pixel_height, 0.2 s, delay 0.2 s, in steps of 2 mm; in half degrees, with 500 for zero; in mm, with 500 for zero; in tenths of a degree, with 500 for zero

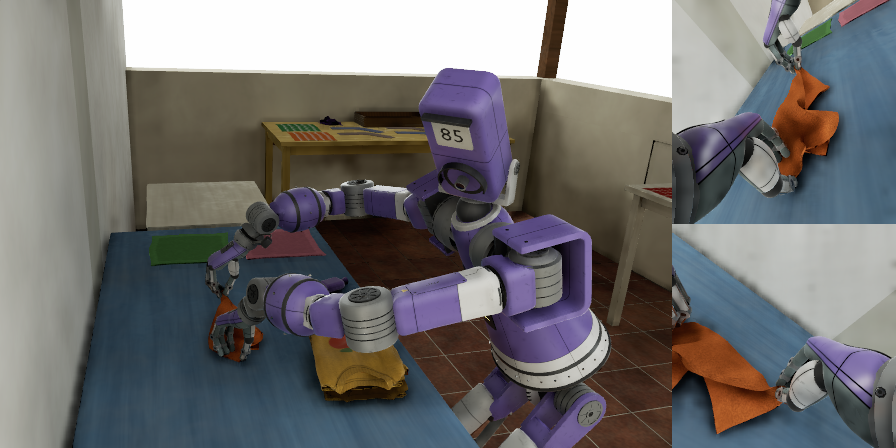R -264 697 1440, 0 100 0, -96 0 -27, 0, tips 15 42 123, 20 57 126, 4 55 125, -13 50 122. L -196 743 1225, -3 100 2, 78 4 -63, 28, tips 15 -25 124, 21 -69 125, 4 -69 125, -13 -69 122. Base. Camera 1560, 1 32 95, 100 -5 0

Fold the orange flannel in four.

R222291431t503519491i500483493m500493497r500501500 L236352406500500500498t501498500i500502500m500502500r500502500
